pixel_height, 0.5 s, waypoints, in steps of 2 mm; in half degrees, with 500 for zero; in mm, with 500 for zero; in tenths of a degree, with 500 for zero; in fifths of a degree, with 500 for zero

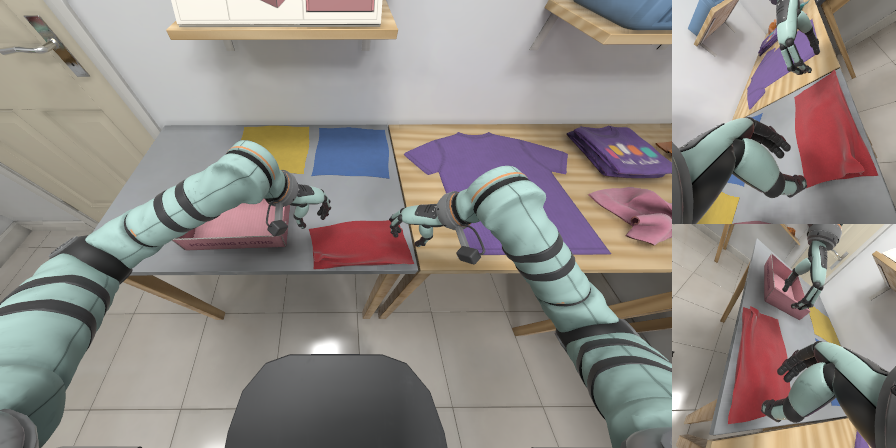R 156 430 241, 4 100 -3, -82 5 57, 37, tips 12 14 104, 18 64 105, 3 63 105. L -52 419 282, -5 100 -3, -81 -6 -58, 36, tips 13 -15 105, 17 -64 105, 3 -63 105. Base. Head 0 45. Camera 1281, 0 84 54, 100 0 0

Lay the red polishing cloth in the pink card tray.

R378246409502436505502t500499500i500502500m500502500 L355224408502547495504t500502500i500499500m500498500 B500500500
